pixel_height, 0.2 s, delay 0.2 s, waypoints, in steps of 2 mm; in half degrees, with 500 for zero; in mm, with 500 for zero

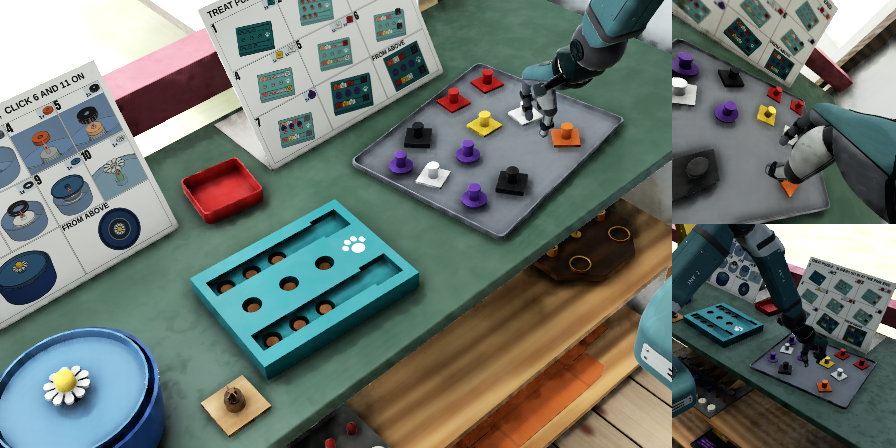R 254 892 1164, -4 100 -2, -31 0 95, 19, tips 15 23 125, 16 71 125, 6 44 74. Camera 1785, -6 68 73, 100 9 0

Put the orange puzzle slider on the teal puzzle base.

R568112441500513499499t500500500i500500500m500500500
